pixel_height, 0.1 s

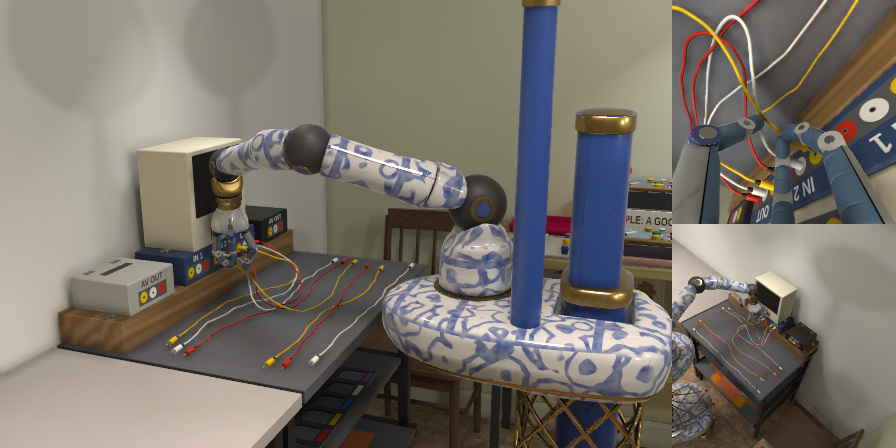R -261 511 1647, -2 98 18, -93 -8 35, 17, tips 0 -34 147, 7 2 144, -7 2 145. Base. Camera 608, 0 25 97, 100 2 0

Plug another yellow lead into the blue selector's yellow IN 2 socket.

R230261097500500500485t500500499i492500496m508500497 B500500500
